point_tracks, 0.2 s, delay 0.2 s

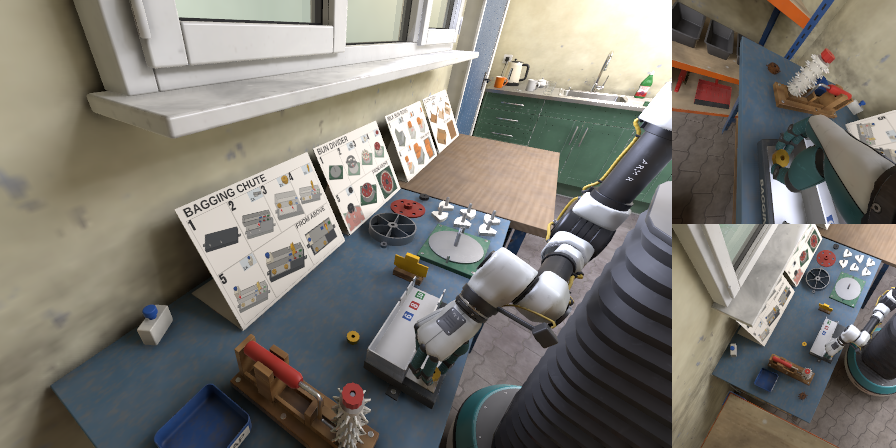R 184 274 566, -3 83 55, -91 20 -35, 21, tips 17 30 124, 24 65 125, 7 67 125, -10 43 56, -22 41 51. Base. Camera 586, 4 -83 -55
0: (449.1, 328.9, 0.500)
1: (442.2, 366.1, 0.573)
2: (424.6, 374.2, 0.559)
3: (0.017, 0.030, 0.124)
4: (0.024, 0.065, 0.125)
5: (0.007, 0.067, 0.125)
6: (-0.010, 0.043, 0.056)
7: (-0.022, 0.041, 0.051)
base: (0.000, 0.000, 0.000)

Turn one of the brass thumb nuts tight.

0: (447.7, 327.4, 0.502)
1: (435.5, 356.2, 0.589)
2: (428.6, 380.8, 0.548)
3: (0.016, 0.022, 0.124)
4: (0.024, 0.072, 0.125)
5: (0.006, 0.072, 0.125)
6: (-0.010, 0.039, 0.059)
7: (-0.022, 0.039, 0.056)
